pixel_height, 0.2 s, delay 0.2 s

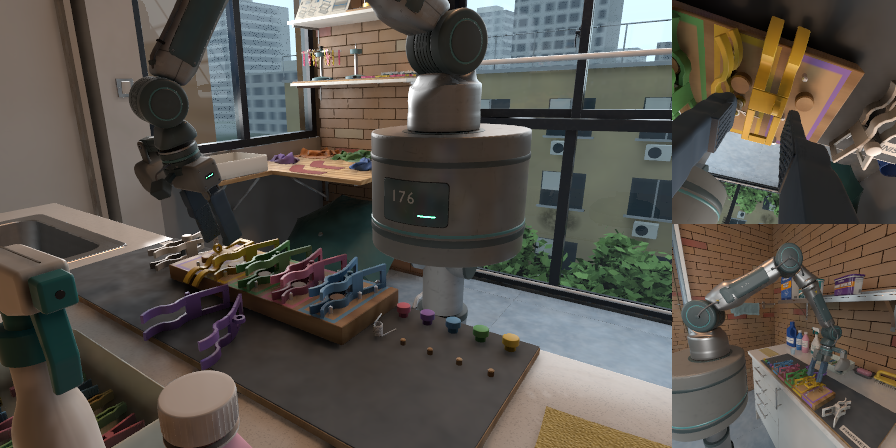R -235 248 797, 18 96 24, -79 0 61, 46. Base. Camera 347, -1 28 96, 100 3 0

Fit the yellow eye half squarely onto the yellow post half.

R212235094500502500500 B500500500
